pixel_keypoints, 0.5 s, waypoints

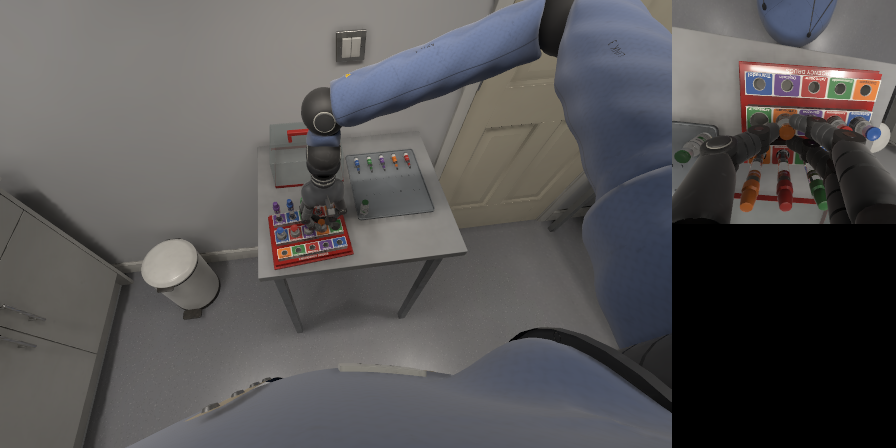R -38 -10 900, -4 55 84, -98 15 -15, 9, tips 0 -16 177, 15 16 179, -15 14 178. Base. Head -8 57. Camera 1678, 0 -54 -84

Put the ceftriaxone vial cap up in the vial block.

R486454501492492502479496501t500495500i500505500m500505500 B500500500 E500499
